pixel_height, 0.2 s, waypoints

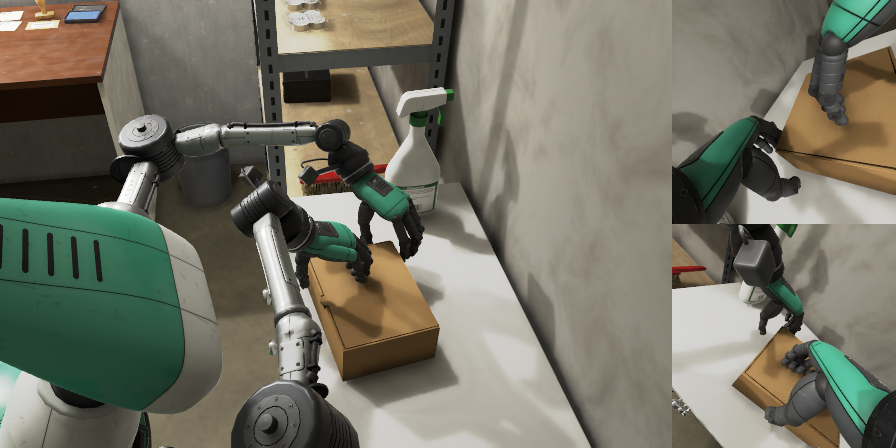R -10 705 686, -1 100 6, 90 -2 43, 68, tips 15 6 125, 21 88 125, 4 89 125, -13 88 122, -27 87 110. L 90 744 781, 9 98 -17, -82 17 55, 52, tips 15 -14 124, 21 -80 125, 4 -80 125, -12 -81 122, -28 -83 110. Camera 795, 0 66 75, 100 0 0

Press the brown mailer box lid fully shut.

R328273086500500500499t500500500i500500500m500497500r500500500l499503499 L386249051500500500499t500500500i500500500m500500500r500500500l500500500
